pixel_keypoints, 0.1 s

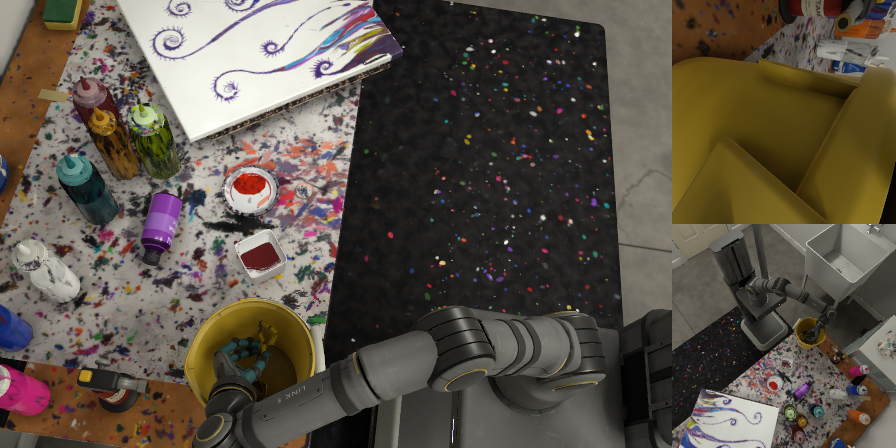R -124 205 982, 56 -23 80, -79 -42 44, 6, tips 12 28 104, 17 46 106, 4 47 105. Camera 1116, 6 -41 -91

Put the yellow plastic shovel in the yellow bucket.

R368738500427695501417685499t500501499i500500500m500500500
